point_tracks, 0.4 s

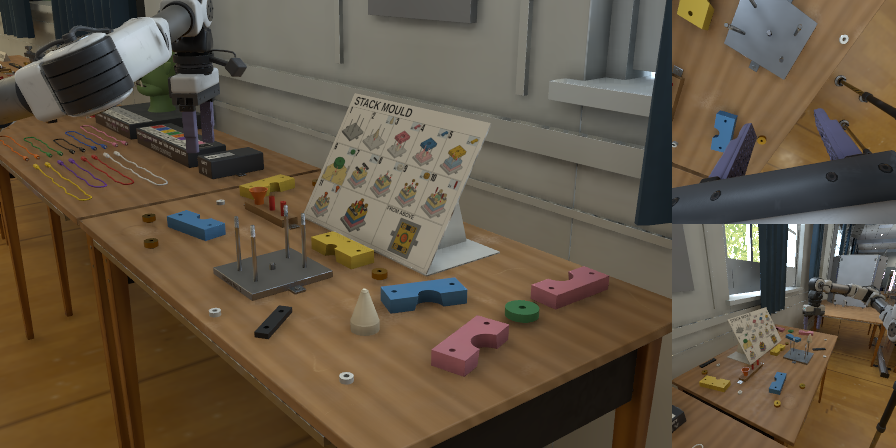R -240 -147 1357, 2 94 33, -19 33 -92, 68. Base. Camera 564, -2 -94 -33
0: (193.9, 71.3, 1.317)
1: (208.0, 134.1, 1.398)
2: (190.4, 145.7, 1.316)
base: (0.000, 0.000, 0.000)

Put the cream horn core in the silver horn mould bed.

0: (234.3, 94.4, 1.264)
1: (253.9, 158.7, 1.341)
2: (224.1, 171.4, 1.268)
